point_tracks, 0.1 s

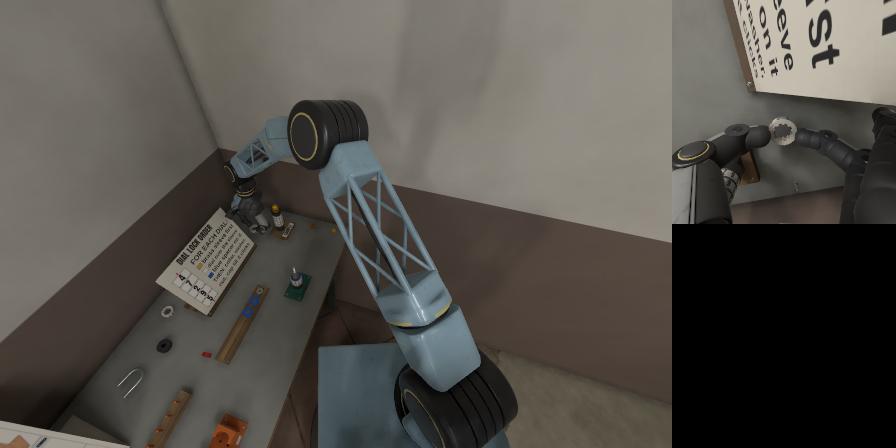R -332 15 1012, -8 70 71, -85 -42 32, 28, tips 0 -28 158, 30 113 166, 0 23 160, -30 113 166. Base. Camera 820, 0 -65 -76
0: (247.9, 204.4, 0.927)
1: (257.3, 229.3, 1.004)
2: (248.6, 224.2, 1.020)
3: (0.000, -0.028, 0.158)
4: (0.030, 0.113, 0.166)
5: (0.000, 0.023, 0.160)
6: (-0.030, 0.113, 0.166)
base: (0.000, 0.000, 0.000)

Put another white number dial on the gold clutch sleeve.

0: (243.8, 193.0, 0.883)
1: (252.6, 219.1, 0.963)
2: (246.2, 215.7, 0.973)
3: (0.000, -0.023, 0.156)
4: (0.030, 0.105, 0.171)
5: (0.000, 0.015, 0.157)
6: (-0.030, 0.105, 0.171)
